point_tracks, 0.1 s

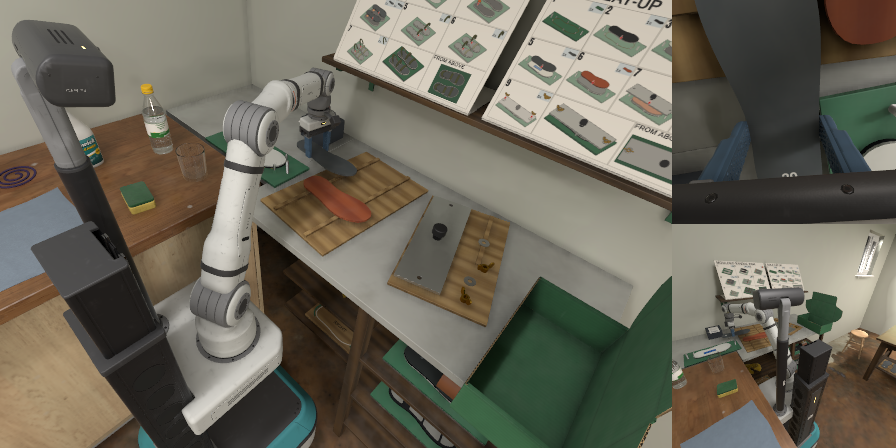R -61 -241 1213, -7 73 68, -76 40 -51, 61. Base. Camera 711, 8 -73 -68
0: (317.7, 115.0, 1.132)
1: (325.8, 145.5, 1.234)
2: (306.3, 153.0, 1.192)
base: (0.000, 0.000, 0.000)

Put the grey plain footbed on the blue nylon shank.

0: (300.9, 105.7, 1.122)
1: (310.2, 137.3, 1.224)
2: (290.8, 144.5, 1.183)
